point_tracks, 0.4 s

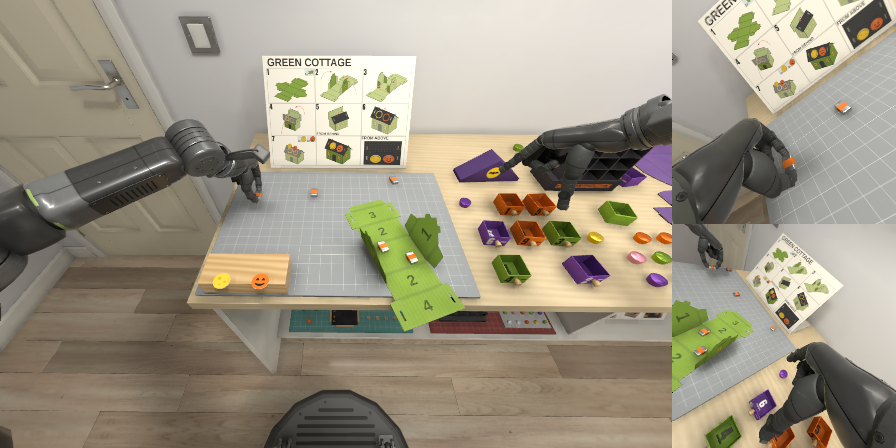R 364 -74 473, -13 70 70, -50 -66 57, 72, tips 15 -12 123, 15 106 124, 6 44 75, -10 40 66, -21 39 60. L -200 -78 640, 7 65 76, -6 76 -65, 12, tips 15 -27 124, 16 -64 125, 7 -44 67, -9 -40 60, -21 -39 54. Base. Head 0 45. Camera 492, 0 -65 -76
0: (583.6, 119.7, 0.389)
1: (555.5, 198.3, 0.447)
2: (509.2, 169.9, 0.499)
3: (0.015, -0.012, 0.123)
4: (0.015, 0.106, 0.124)
5: (0.006, 0.044, 0.075)
6: (-0.010, 0.040, 0.066)
7: (-0.021, 0.039, 0.060)
10: (238.3, 150.5, 0.549)
11: (253.8, 196.3, 0.629)
12: (257.1, 187.6, 0.650)
13: (0.015, -0.027, 0.124)
14: (0.016, -0.064, 0.125)
15: (0.007, -0.044, 0.067)
16: (-0.009, -0.040, 0.060)
17: (-0.021, -0.039, 0.054)
base: (0.000, 0.000, 0.000)
head: (-0.001, 0.787)

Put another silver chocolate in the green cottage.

0: (583.4, 119.8, 0.389)
1: (555.3, 198.3, 0.447)
2: (509.1, 169.9, 0.499)
3: (0.015, -0.013, 0.124)
7: (-0.021, 0.040, 0.059)
10: (237.8, 148.8, 0.546)
11: (253.9, 193.4, 0.630)
12: (256.0, 188.0, 0.643)
13: (0.016, -0.039, 0.122)
14: (0.017, -0.053, 0.122)
15: (0.007, -0.044, 0.064)
16: (-0.009, -0.041, 0.057)
17: (-0.021, -0.040, 0.052)
head: (0.001, 0.786)
